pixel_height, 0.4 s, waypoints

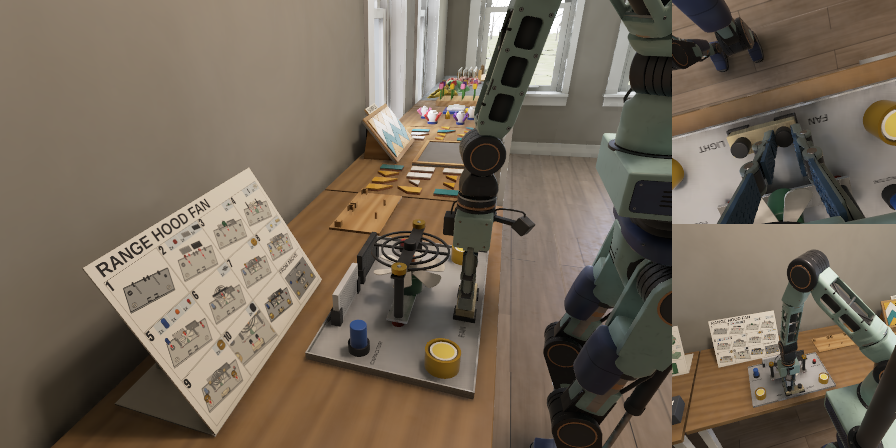R 226 480 658, 0 100 0, -35 0 -94, 23. Base. Camera 535, -2 44 90, 100 5 0

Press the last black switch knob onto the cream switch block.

R466293055501500501511 B500500500
